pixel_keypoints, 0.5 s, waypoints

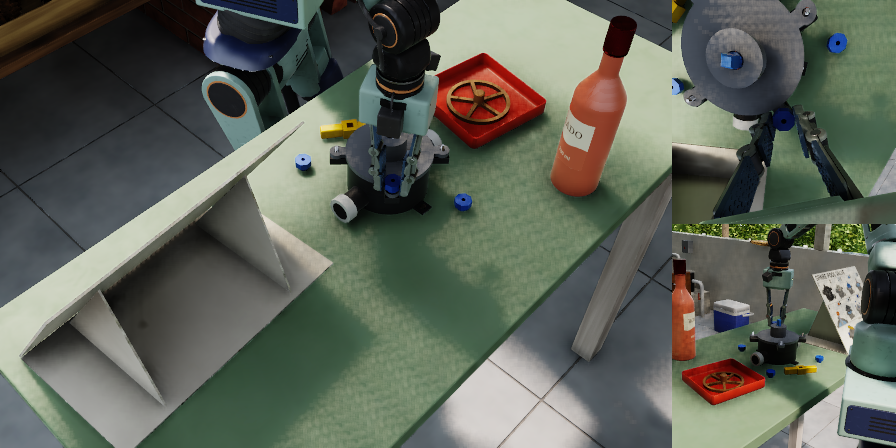R 84 -68 1217, 0 65 76, 95 23 -20, 26. Camera 992, 0 -64 -77

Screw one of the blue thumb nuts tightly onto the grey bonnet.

R559340500553417506558445494
